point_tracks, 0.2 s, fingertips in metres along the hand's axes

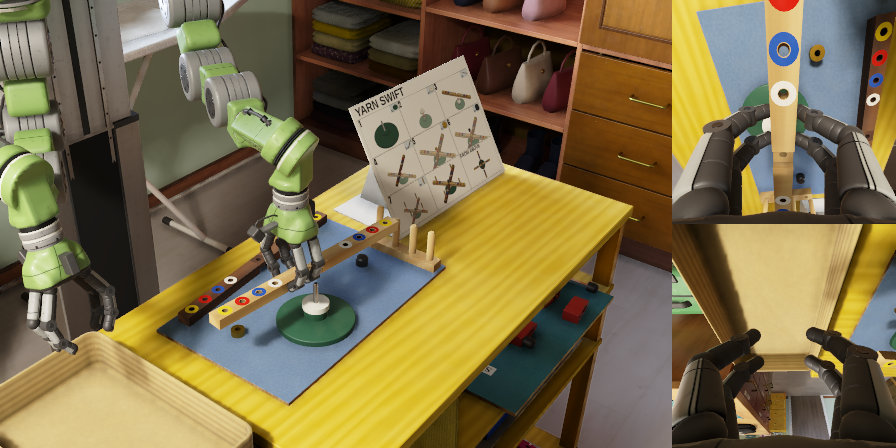R -381 164 1289, 26 91 32, 61 -41 68, 50, tips 18 -33 146, 18 33 147, -18 33 147, -18 -33 147. L -77 90 1496, -1 85 53, -70 -39 60, 21, tips 19 17 146, 18 -19 146, -18 -19 146, -18 18 146. Base. Camera 987, 1 -85 -53
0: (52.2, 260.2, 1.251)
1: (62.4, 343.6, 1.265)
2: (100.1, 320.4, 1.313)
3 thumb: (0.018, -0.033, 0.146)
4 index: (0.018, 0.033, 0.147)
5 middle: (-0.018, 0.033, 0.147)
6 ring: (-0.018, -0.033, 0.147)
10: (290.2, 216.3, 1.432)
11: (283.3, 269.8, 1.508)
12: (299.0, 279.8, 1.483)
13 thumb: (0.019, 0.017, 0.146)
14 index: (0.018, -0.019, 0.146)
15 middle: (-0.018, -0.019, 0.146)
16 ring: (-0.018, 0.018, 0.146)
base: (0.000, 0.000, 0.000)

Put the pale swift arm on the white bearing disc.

0: (52.0, 259.8, 1.251)
1: (62.4, 343.1, 1.266)
2: (99.9, 319.9, 1.313)
10: (292.5, 220.3, 1.423)
11: (289.1, 276.2, 1.494)
12: (299.0, 282.5, 1.478)
13 thumb: (0.019, -0.009, 0.133)
14 index: (0.018, 0.019, 0.125)
15 middle: (-0.018, 0.019, 0.124)
16 ring: (-0.018, -0.019, 0.124)
